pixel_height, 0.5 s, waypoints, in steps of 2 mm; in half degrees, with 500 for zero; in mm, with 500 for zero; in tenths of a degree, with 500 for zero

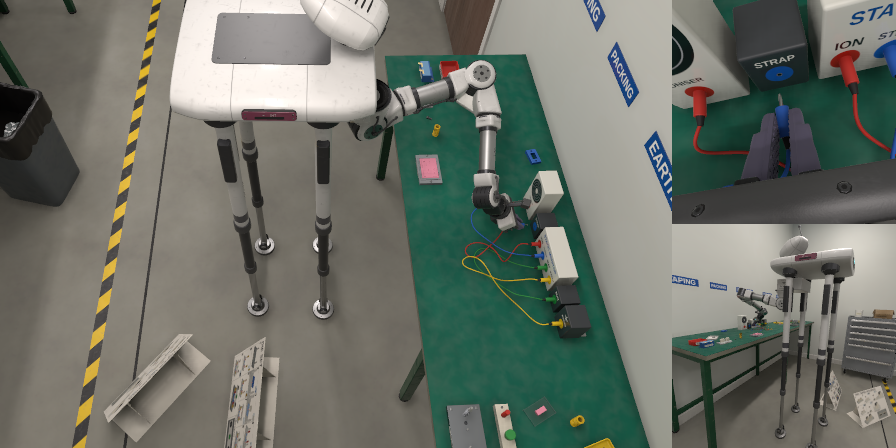R 639 1524 920, 68 73 4, 6 0 -100, 11. Base. Camera 2375, 3 86 51, 100 -3 0

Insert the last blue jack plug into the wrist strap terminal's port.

R520224421500500500489 B500500500
